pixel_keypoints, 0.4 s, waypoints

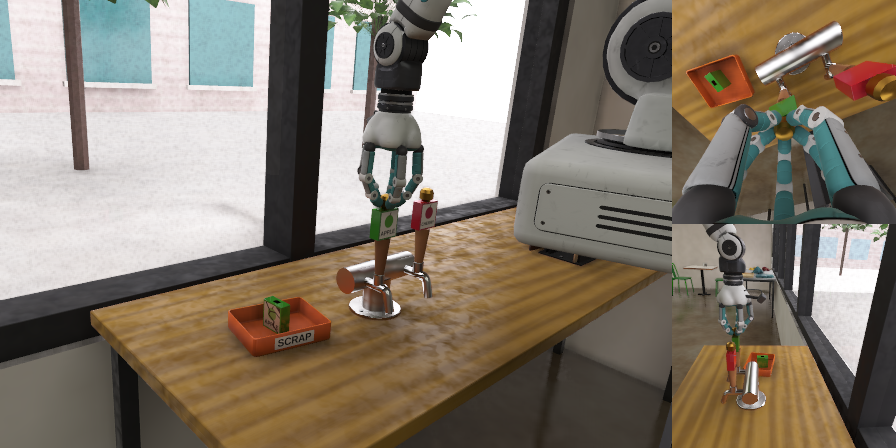R 88 -46 939, -7 96 28, 78 22 -58, 20, tips 0 -19 147, 18 -6 147, 11 15 147, -10 14 147, -16 -5 146. Base. Camera 464, 7 -96 -28

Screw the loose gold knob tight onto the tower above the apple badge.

R556356499538455499561463500t500498499i502499499m501502499r499501500l498500500 B500500500
